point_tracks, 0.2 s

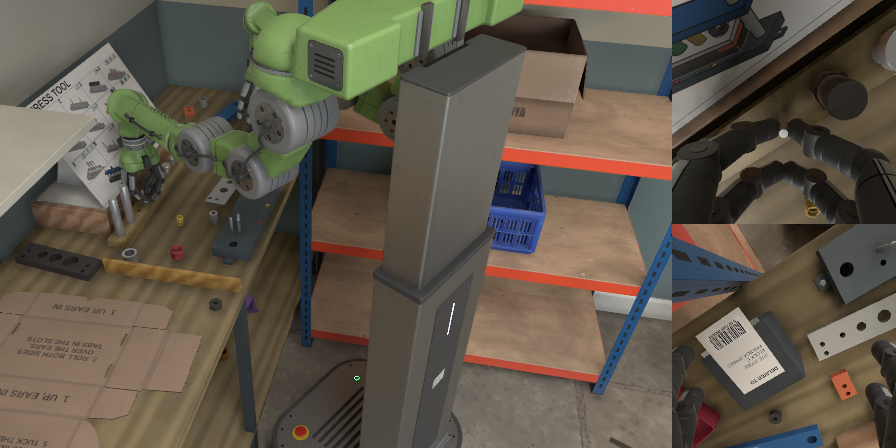R -199 -318 1689, -3 79 62, -65 45 -61, 126, tips 18 -74 147, 18 74 147, -18 74 147, -18 -74 147. L -492 -76 1575, -3 79 62, 73 -41 55, 3, tips 18 9 146, 18 -10 147, -18 -6 146, -18 6 146. Base. Camera 985, 3 -79 -62
0: (261.3, 67.8, 1.615)
1: (281.8, 99.9, 1.733)
2: (243.9, 117.8, 1.644)
3: (0.018, -0.074, 0.147)
4: (0.018, 0.074, 0.147)
5: (-0.018, 0.074, 0.147)
6: (-0.018, -0.074, 0.147)
10: (137.1, 154.0, 1.501)
11: (149.2, 192.0, 1.582)
12: (141.2, 195.4, 1.569)
13: (0.018, 0.009, 0.146)
14: (0.018, -0.010, 0.147)
15: (-0.018, -0.006, 0.146)
16: (-0.018, 0.006, 0.146)
base: (0.000, 0.000, 0.000)

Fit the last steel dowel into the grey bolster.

0: (261.4, 67.8, 1.615)
1: (281.8, 99.9, 1.733)
2: (243.9, 117.8, 1.644)
10: (137.2, 153.8, 1.501)
11: (148.7, 192.1, 1.580)
12: (141.8, 195.1, 1.569)
13: (0.019, -0.003, 0.141)
14: (0.018, 0.007, 0.139)
15: (-0.018, 0.007, 0.139)
16: (-0.018, -0.008, 0.139)
